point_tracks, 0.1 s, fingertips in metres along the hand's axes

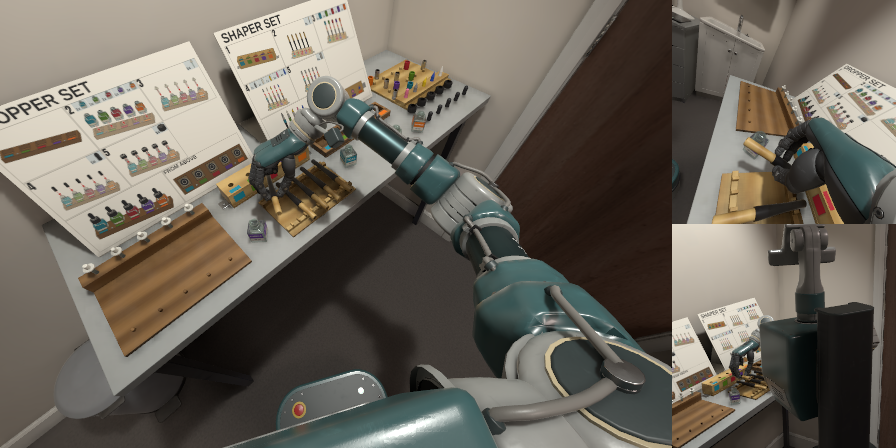R -137 -70 585, -16 73 66, -94 10 -34, 13, tips 15 33 124, 24 61 125, 6 61 125, -10 41 59, -22 41 54. Base. Camera 532, 0 -55 -83
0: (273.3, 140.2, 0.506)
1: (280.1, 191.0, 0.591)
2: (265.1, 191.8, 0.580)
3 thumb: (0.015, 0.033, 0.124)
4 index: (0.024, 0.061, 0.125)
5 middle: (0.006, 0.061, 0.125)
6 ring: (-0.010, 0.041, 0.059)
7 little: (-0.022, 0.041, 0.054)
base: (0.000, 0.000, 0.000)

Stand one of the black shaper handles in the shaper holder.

0: (274.8, 133.9, 0.508)
1: (273.0, 187.5, 0.582)
2: (263.6, 186.4, 0.576)
3 thumb: (0.016, 0.038, 0.123)
4 index: (0.023, 0.059, 0.124)
5 middle: (0.006, 0.059, 0.124)
6 ring: (-0.010, 0.041, 0.060)
7 little: (-0.021, 0.040, 0.054)
